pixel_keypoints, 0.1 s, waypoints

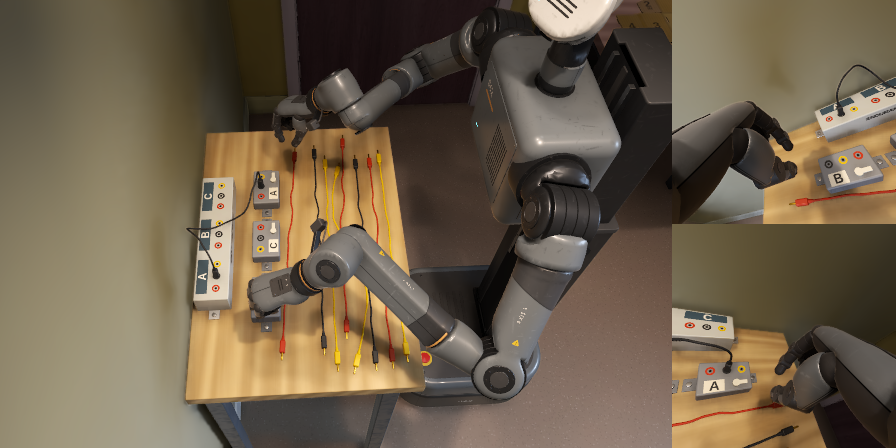R -111 -203 1365, -12 61 79, -83 -50 25, 6, tips 16 30 124, 25 62 125, 6 44 75, -13 40 66. L -131 148 1126, -14 43 89, 96 -16 23, 6, tips 16 -31 124, 25 -62 125, 6 -44 74, -13 -40 67. Base. Camera 1187, 1 -54 -84

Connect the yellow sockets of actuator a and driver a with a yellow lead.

R469332498472377512465371509t500499499i500499500m500500499r500500500 L464593512462646494452647495t500500500i500500501m500500500r500500500 B500500500
